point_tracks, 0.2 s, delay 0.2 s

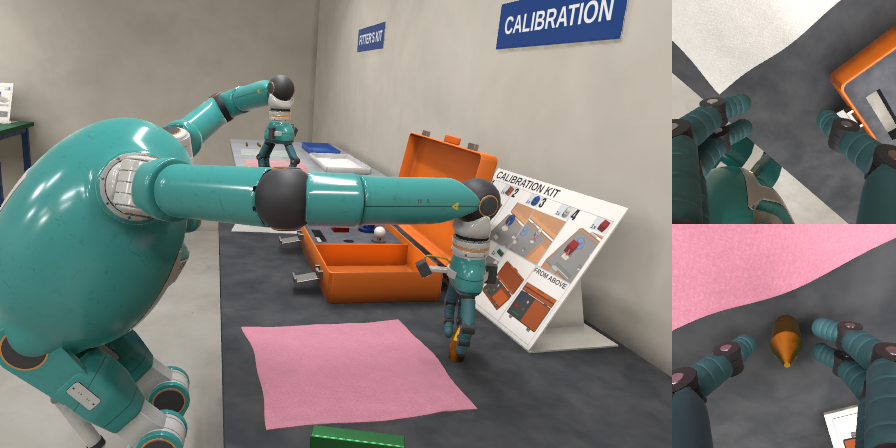R 206 190 909, -6 96 26, 6 -25 97, 45, tips 0 -31 145, 12 30 146, -12 30 147. L -163 -139 1520, -6 97 25, 86 18 -48, 53, tips 0 36 145, 12 -34 147, -12 -34 146. Base. Camera 441, 7 -97 -25
0: (466.6, 268.9, 0.879)
1: (460.8, 345.5, 0.878)
2: (454.7, 327.9, 0.941)
3: (0.000, -0.031, 0.145)
4: (0.012, 0.030, 0.146)
5: (-0.012, 0.030, 0.147)
10: (278.6, 130.2, 1.490)
11: (287.6, 175.2, 1.503)
12: (266.6, 171.7, 1.538)
13: (0.000, 0.036, 0.145)
14: (0.012, -0.034, 0.147)
15: (-0.012, -0.034, 0.146)
base: (0.000, 0.000, 0.000)

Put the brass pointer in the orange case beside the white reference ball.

0: (466.5, 268.7, 0.879)
1: (460.3, 344.0, 0.882)
2: (455.1, 328.8, 0.936)
3: (0.000, -0.027, 0.145)
4: (0.012, 0.025, 0.146)
5: (-0.012, 0.025, 0.147)
10: (278.5, 130.2, 1.491)
11: (287.7, 175.3, 1.502)
12: (266.4, 171.7, 1.538)
14: (0.012, -0.035, 0.147)
15: (-0.012, -0.035, 0.147)
